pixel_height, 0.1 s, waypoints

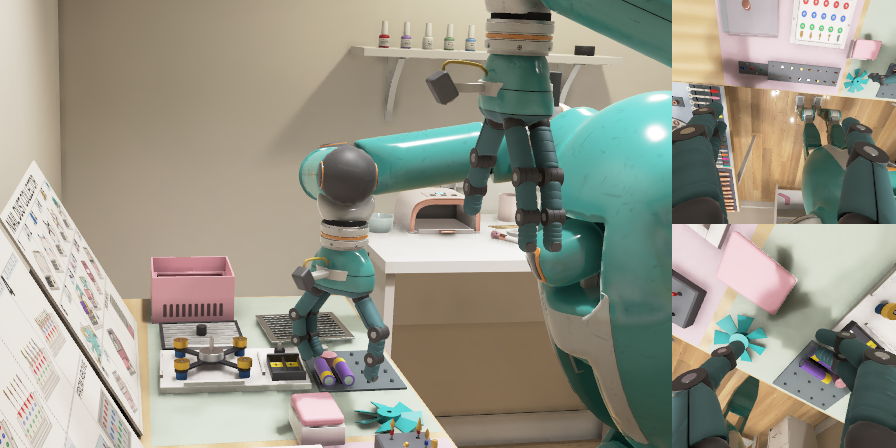R 20 411 1119, -1 100 0, -78 -1 63, 78, tips 0 -53 146, 12 42 143, -12 43 144. L 161 163 834, 0 100 0, -25 0 97, 126, tips 0 75 145, 12 -74 147, -12 -74 147. Base. Camera 481, 1 21 98, 100 -4 0

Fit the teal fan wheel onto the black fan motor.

R388380053501460499470t500514491i500485487m500482486 L503214319500500500500
